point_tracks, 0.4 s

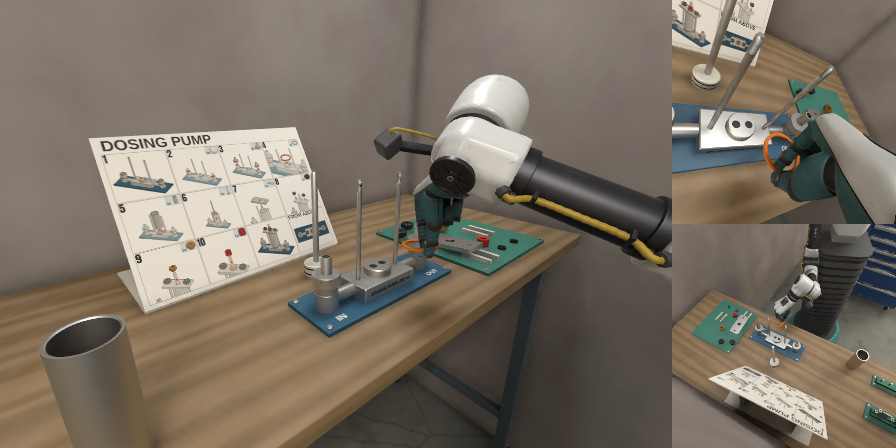R 142 35 529, 1 94 35, -5 -35 94, 0, tips 15 39 125, 17 54 126, 6 45 64, -10 42 57, -21 41 52. Base. Camera 1133, -1 -95 -33
0: (433.4, 168.8, 0.488)
1: (428.4, 248.0, 0.520)
2: (424.5, 242.8, 0.539)
3: (0.015, 0.039, 0.125)
4: (0.017, 0.054, 0.126)
5: (0.006, 0.045, 0.064)
6: (-0.010, 0.042, 0.057)
7: (-0.021, 0.041, 0.052)
base: (0.000, 0.000, 0.000)

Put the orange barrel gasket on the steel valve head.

0: (394.0, 176.0, 0.512)
1: (391.2, 251.9, 0.541)
2: (389.3, 247.0, 0.560)
3: (0.016, 0.049, 0.122)
4: (0.018, 0.045, 0.123)
6: (-0.011, 0.041, 0.058)
